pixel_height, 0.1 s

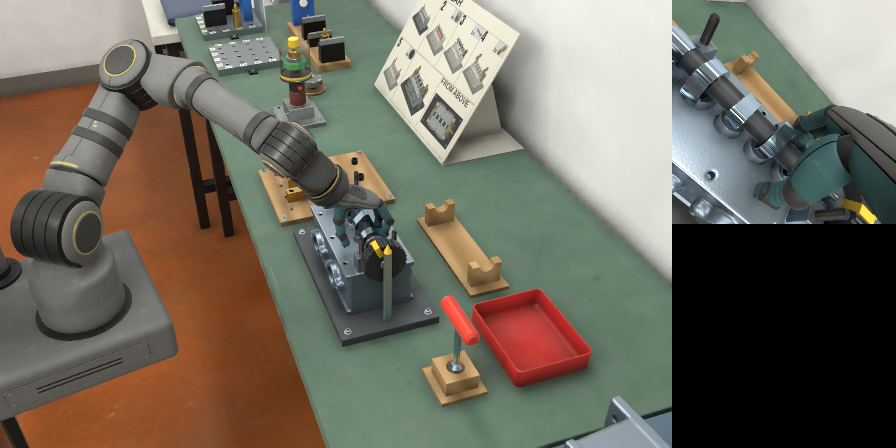R 12 679 902, 0 100 1, 95 0 30, 37, tips 13 15 105, 19 64 105, 6 64 105. Base. Camera 784, -2 59 81, 100 4 0

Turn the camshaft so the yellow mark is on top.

R361235107502500490501t500500500i500500500m500500500
